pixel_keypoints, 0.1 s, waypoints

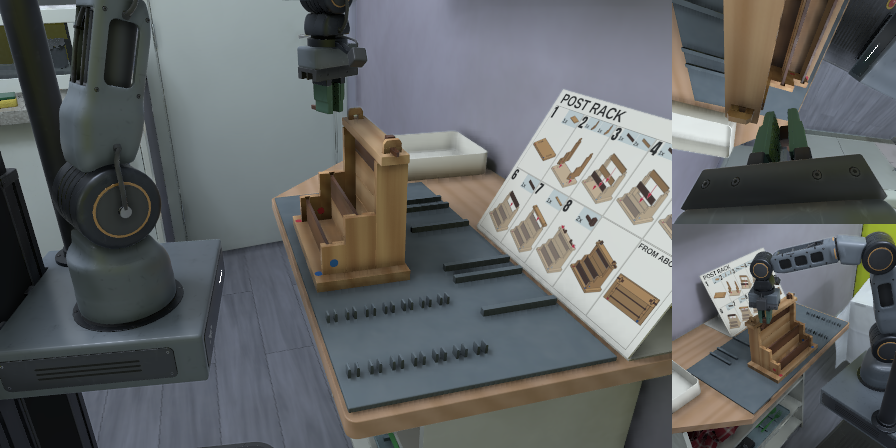R -12 -216 953, 2 90 43, -77 29 -57, 13. Base. Camera 457, -2 -91 -42

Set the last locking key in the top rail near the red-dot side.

R520219459526327454515329468 B501500500
